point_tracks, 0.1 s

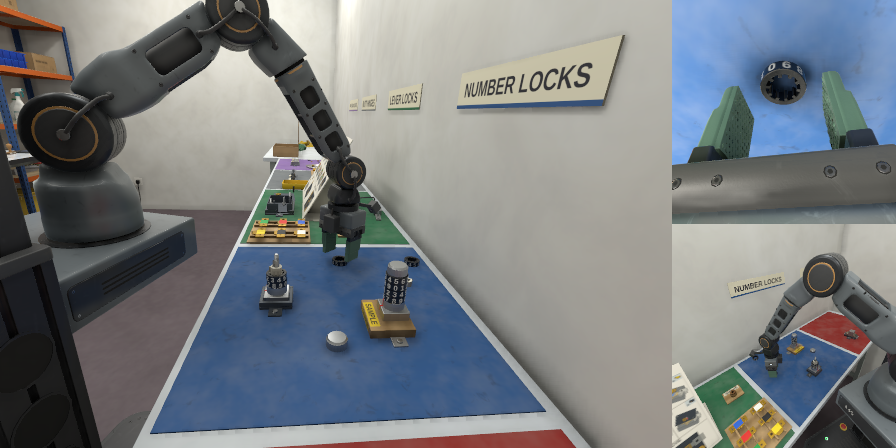R 10 62 758, -6 94 32, 75 25 -61, 58. Base. Camera 338, 5 -94 -32
0: (342.5, 200.1, 0.720)
1: (327.0, 244.5, 0.782)
2: (352.2, 254.5, 0.735)
base: (0.000, 0.000, 0.000)

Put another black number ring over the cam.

0: (342.4, 201.2, 0.720)
1: (327.0, 245.5, 0.783)
2: (352.0, 255.5, 0.735)
